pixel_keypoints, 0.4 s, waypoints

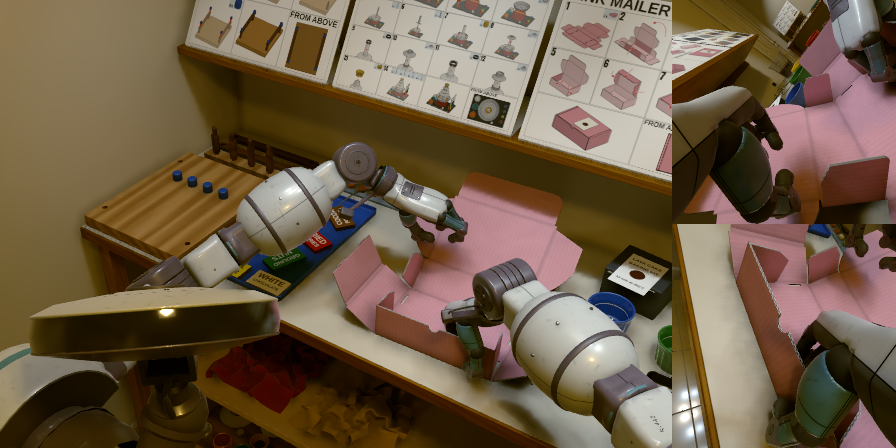R 238 258 1421, 4 90 43, -20 -42 89, 25, tips 24 26 133, 25 89 135, 9 54 93. L 223 33 1571, 45 62 64, -82 2 57, 17, tips 24 -32 133, 25 -84 135, 9 -54 92. Base. Camera 1852, 0 -82 -57

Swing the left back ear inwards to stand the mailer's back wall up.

R625630510629724504620701509t499501499i497517506m500500500 L577490496590544498609544496t500501500i500500500m500500500 B500500500
